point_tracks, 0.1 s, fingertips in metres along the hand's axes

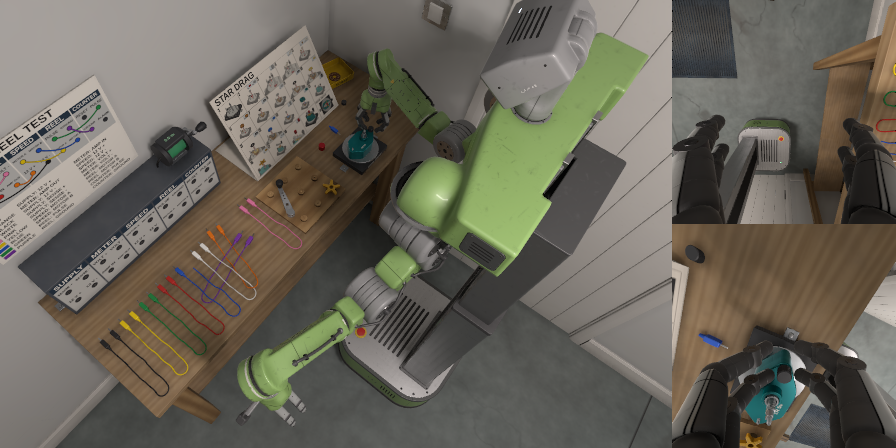R 119 -330 1570, -4 47 88, 97 21 -7, 23, tips 18 -19 147, 18 19 146, -18 20 147, -18 -19 147. L -146 391 1096, -5 46 89, -79 -57 25, 126, tips 18 74 147, 18 -74 147, -18 -74 147, -18 74 147. Base. Camera 1309, 4 -47 -88
0: (375.4, 97.0, 1.464)
1: (364.7, 121.4, 1.571)
2: (377.4, 124.0, 1.568)
3 thumb: (0.018, -0.019, 0.147)
4 index: (0.018, 0.019, 0.146)
5 middle: (-0.018, 0.020, 0.147)
6 ring: (-0.018, -0.019, 0.147)
10: (267.5, 385.1, 0.989)
11: (248.1, 372.8, 1.114)
12: (295.9, 414.4, 1.078)
13 thumb: (0.018, 0.074, 0.147)
14 index: (0.018, -0.074, 0.147)
15 middle: (-0.018, -0.074, 0.147)
16 ring: (-0.018, 0.074, 0.147)
base: (0.000, 0.000, 0.000)

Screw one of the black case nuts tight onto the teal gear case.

0: (372.6, 97.1, 1.463)
1: (363.6, 123.8, 1.565)
2: (373.0, 121.8, 1.571)
3 thumb: (0.018, -0.014, 0.147)
4 index: (0.018, 0.014, 0.146)
5 middle: (-0.018, 0.014, 0.147)
6 ring: (-0.018, -0.014, 0.147)
10: (267.5, 385.2, 0.989)
11: (248.1, 372.9, 1.114)
12: (296.0, 414.5, 1.078)
